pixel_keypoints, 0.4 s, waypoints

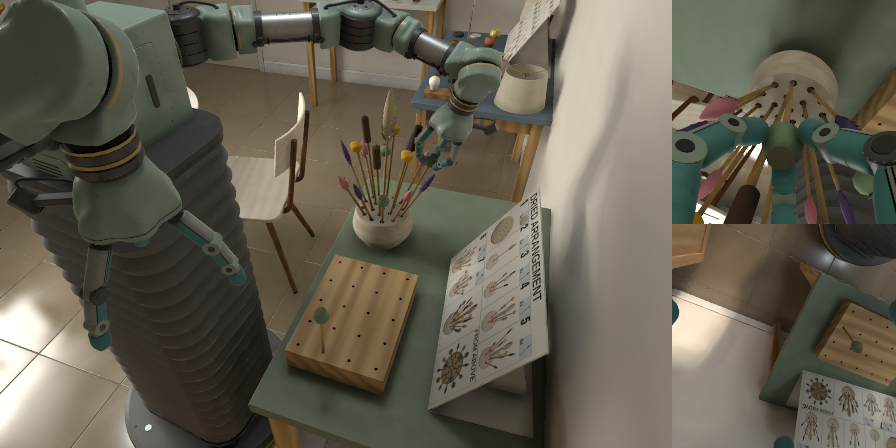R -190 60 493, 3 75 66, 45 -60 66, 142, tips 0 -82 147, 71 41 147, -71 41 147. L 225 -152 1068, -24 62 75, 45 75 -48, 24, tips 0 20 147, 18 -10 147, -17 -10 147. Base. Camera 862, -4 -75 -66

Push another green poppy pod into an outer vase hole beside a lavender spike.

R287450499 L615358523597422525590409518t500492497i491507495m511506495
